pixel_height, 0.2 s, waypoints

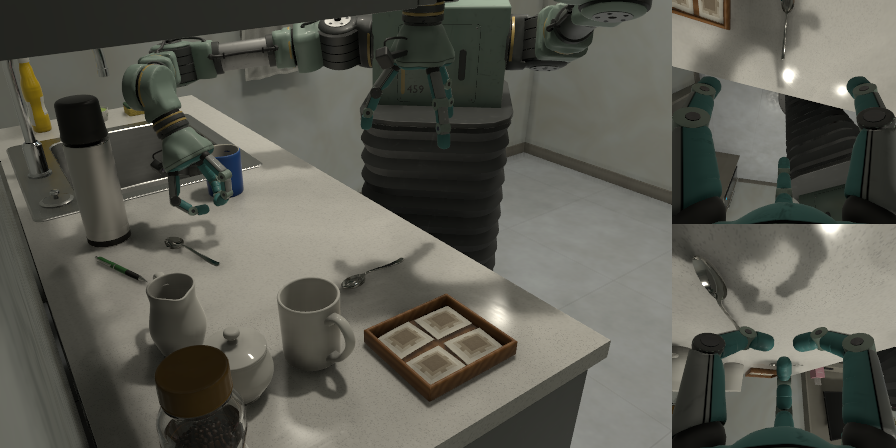R -230 446 925, 43 86 -25, 81 -25 53, 24, tips 0 -21 133, 17 10 133, -17 10 133. L 120 276 854, 0 100 0, -98 0 21, 142, tips 0 82 147, 71 -41 147, -71 -41 147. Camera 505, -1 47 88, 100 3 0

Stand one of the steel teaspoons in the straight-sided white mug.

R211201080501506501499t500499500i500500500m500500500 L418122229500500500500
